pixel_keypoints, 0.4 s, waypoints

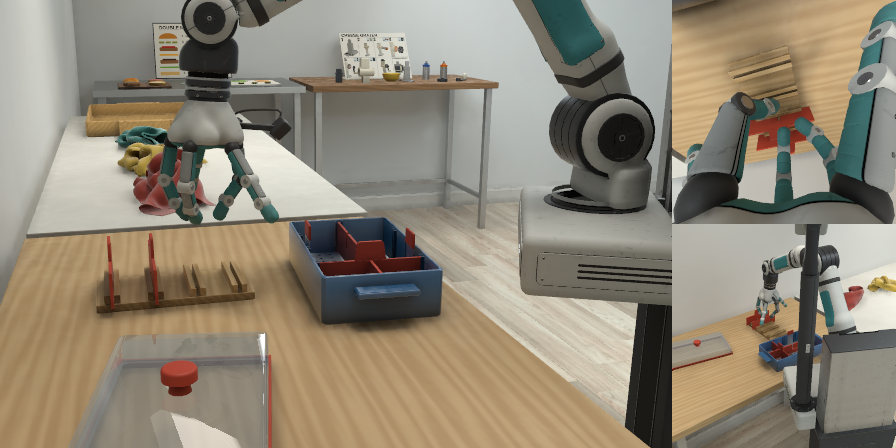R -179 -18 1072, -7 98 20, -80 7 -60, 29, tips 0 -22 147, 111 -36 131, 13 18 146, -13 18 147, -112 -37 129. Base. Camera 1262, 0 -97 -26

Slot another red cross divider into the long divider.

R321357504337488501298487514t500500499i503499498m500500500r500500500l500500500 B500500500
